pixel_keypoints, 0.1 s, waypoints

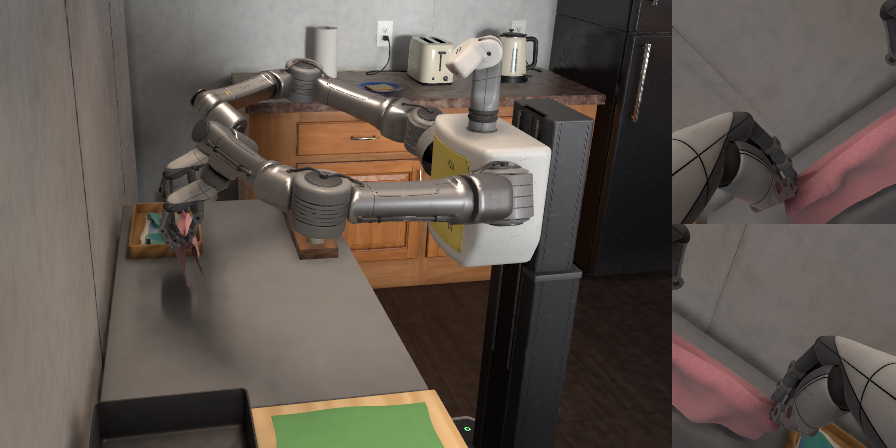R -372 -40 1853, -7 93 37, -98 2 -22, 0, tips 17 41 134, 24 56 133, 6 55 131, -11 73 131. L -331 34 1674, -6 93 37, 98 -3 22, 0, tips 17 -44 134, 24 -54 132, 6 -54 131, -11 -73 131. Base. Camera 853, 3 -93 -38

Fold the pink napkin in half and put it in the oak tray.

R346403501350474501342474501t502507498i499495498m500497499r500500500 L347444501353520501344521501t501494498i500503499m501502500r500500500 B500501500
